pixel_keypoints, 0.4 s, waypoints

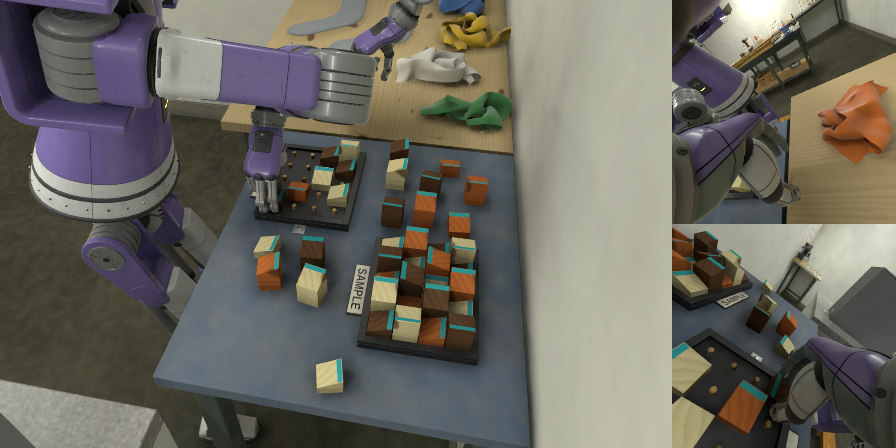R -120 -52 1029, 0 70 72, -19 70 -68, 37, tips 15 20 124, 24 72 125, 6 72 126, -10 43 56. L 74 -328 1186, 0 70 72, 98 -14 14, 51, tips 15 -13 124, 23 -80 125, 6 -80 125, -10 -41 66. Base. Camera 730, -1 -70 -71

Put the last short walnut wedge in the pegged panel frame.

R431367481440429485431461479t500497500i500503500m500503500r500498506 L535202501546277500519282501t500500500i500500500m500500500r500500499 B499500500
